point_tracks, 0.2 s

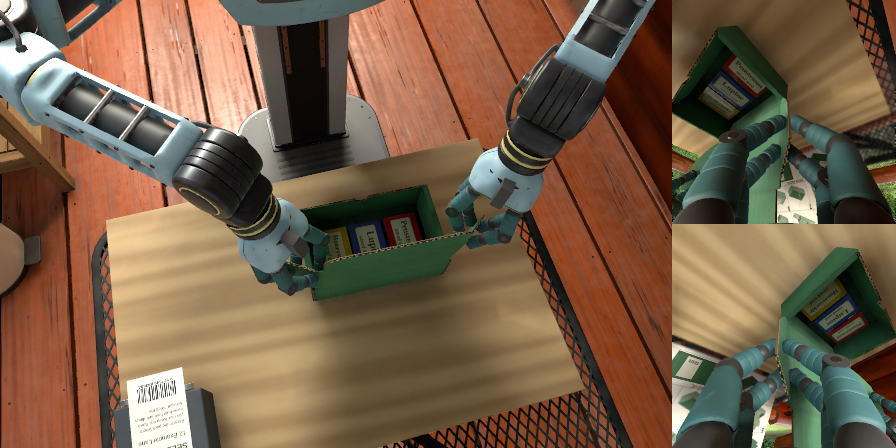R -44 60 680, 32 50 81, 55 -79 27, 0, tips 19 -10 132, 19 5 131, -19 12 131, -19 -4 131. L 187 7 706, -22 62 75, 88 45 -12, 0, tips 18 11 132, 19 -5 131, -19 -10 132, -19 6 131. Base. Camera 1560, 0 -40 -92
0: (262.1, 223.7, 0.583)
1: (297.2, 275.0, 0.677)
2: (305.8, 262.7, 0.683)
3: (0.019, -0.010, 0.132)
4: (0.019, 0.005, 0.131)
5: (-0.019, 0.012, 0.131)
6: (-0.019, -0.004, 0.131)
10: (513.4, 166.0, 0.616)
11: (478.3, 231.2, 0.705)
12: (464.9, 224.5, 0.707)
13: (0.018, 0.011, 0.132)
14: (0.019, -0.005, 0.131)
15: (-0.019, -0.010, 0.132)
16: (-0.019, 0.006, 0.131)
base: (0.000, 0.000, 0.000)

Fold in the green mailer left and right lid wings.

0: (285.1, 202.9, 0.591)
1: (303.2, 265.1, 0.681)
2: (316.2, 257.4, 0.685)
3: (0.019, 0.003, 0.126)
4: (0.019, -0.007, 0.123)
5: (-0.019, -0.006, 0.123)
6: (-0.019, 0.011, 0.123)
10: (483.9, 158.4, 0.617)
11: (468.3, 225.8, 0.706)
12: (453.8, 224.9, 0.706)
13: (0.018, -0.003, 0.126)
14: (0.019, 0.009, 0.123)
15: (-0.019, 0.009, 0.123)
16: (-0.019, -0.008, 0.123)
